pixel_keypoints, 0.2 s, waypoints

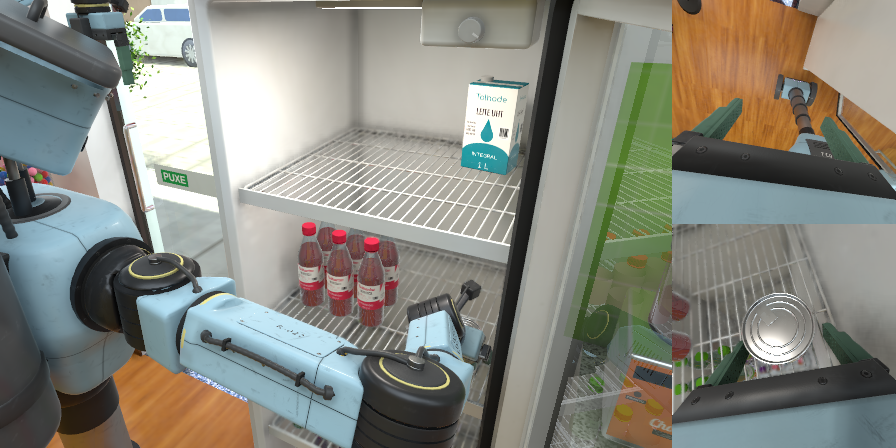R 229 232 883, 38 41 83, 84 22 -49, 102. L -470 -304 970, 2 89 45, 87 20 -44, 110. Camera 1774, -2 -89 -45

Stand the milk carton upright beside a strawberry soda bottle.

R590659400573664415640700409 L258185498293282498252276498
